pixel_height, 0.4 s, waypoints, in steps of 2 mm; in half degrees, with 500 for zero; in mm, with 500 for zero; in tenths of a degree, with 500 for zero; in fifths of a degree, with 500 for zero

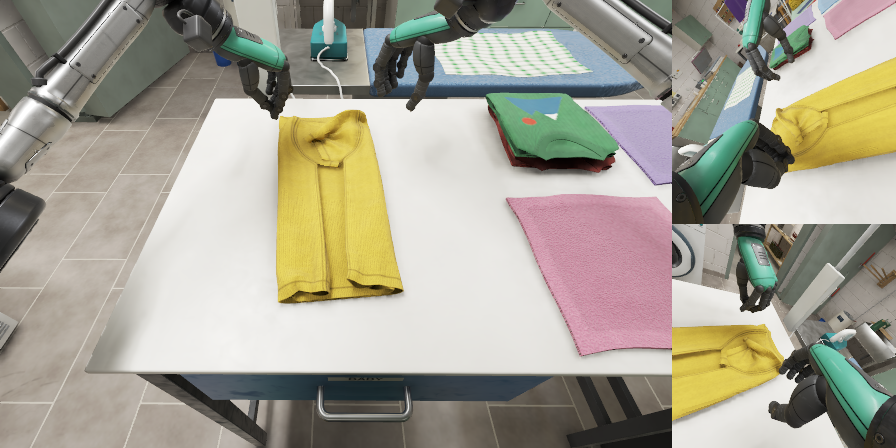R 102 266 503, -9 100 1, -70 -7 71, 42, tips 15 18 124, 21 75 125, 4 75 125, -13 76 122, -28 78 110. L -111 297 506, -2 100 5, -91 1 -42, 0, tips 14 -51 118, 22 -49 124, 4 -52 123, -12 -56 122, -28 -58 109. Base. Head 0 42. Camera 1281, 0 76 64, 100 0 0

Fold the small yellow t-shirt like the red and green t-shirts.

R397094508500500500501t500500500i500500500m500500500r500500500l500500500 L253122502496487499519t500522505i501485503m500489501r500493500l500492500 B500500500
